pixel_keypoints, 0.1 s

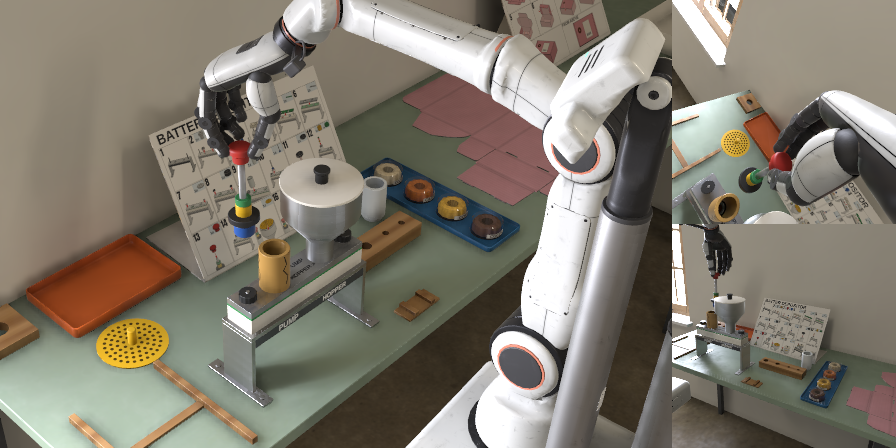R -148 -120 1566, -3 80 60, -96 -19 21, 26, tips 22 43 176, 31 89 178, 6 92 178, -18 84 173, -39 86 155. Base. Camera 1276, 3 -80 -60

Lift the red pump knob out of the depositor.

R384304524396406524378401522t502528491i499483495m501488496r500500500l500500500 B500500500
